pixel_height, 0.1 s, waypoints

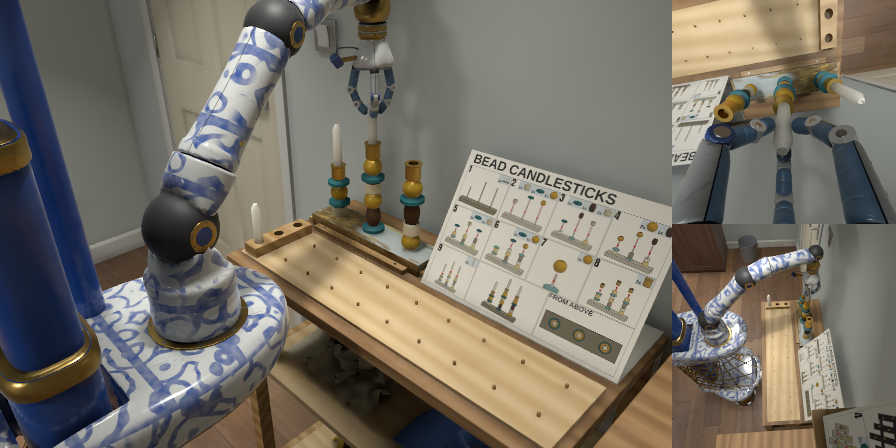R 67 356 1186, 0 100 -2, -5 2 100, 22, tips 0 -20 145, 16 9 145, -17 10 145. Base. Camera 688, -2 47 88, 100 4 0

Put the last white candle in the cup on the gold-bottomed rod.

R367081392500500500509t500496501i504502500m497502501 B500500500
